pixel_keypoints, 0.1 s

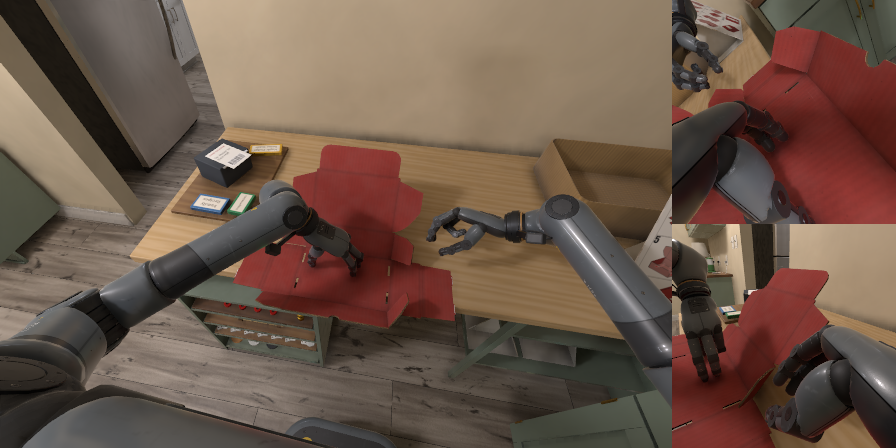R 233 44 645, -63 63 46, -50 -78 38, 22, tips 17 28 124, 25 66 125, 6 66 125, -13 40 67. L -7 100 687, 1 63 78, -99 -12 11, 83, tips 17 3 124, 28 -96 125, 6 -95 124, -13 -40 66. Base. Head 12 50. Camera 1408, 0 -64 -77

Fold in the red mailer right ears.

R648479525607540509595514520t500499500i500500500m500500500r500500500 L495520512474558509517568511t500500500i500500501m500498502r500500500 B500500500
